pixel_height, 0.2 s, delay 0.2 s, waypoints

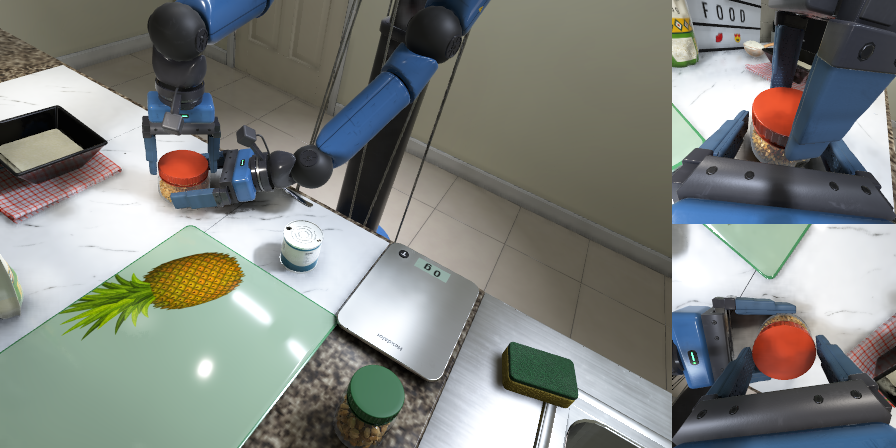R -171 485 634, 0 100 0, -95 0 -31, 86. L -167 523 634, -95 30 -4, -4 0 100, 94. Camera 549, 13 66 74, 98 -19 0

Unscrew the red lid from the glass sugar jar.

R183162065500500500481 L185180027500500500480
